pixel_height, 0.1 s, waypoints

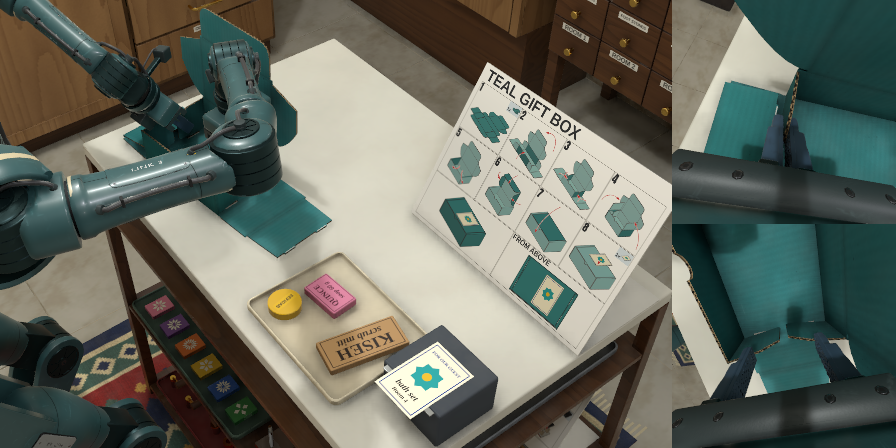R -172 1027 1202, 1 100 1, 72 -1 70, 71. L -299 1073 1364, 41 82 40, 70 0 -72, 5. Base. Camera 1108, -1 70 71, 100 1 0

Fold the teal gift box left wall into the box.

R243166068498500500501 L183125032500500500503 B500500500
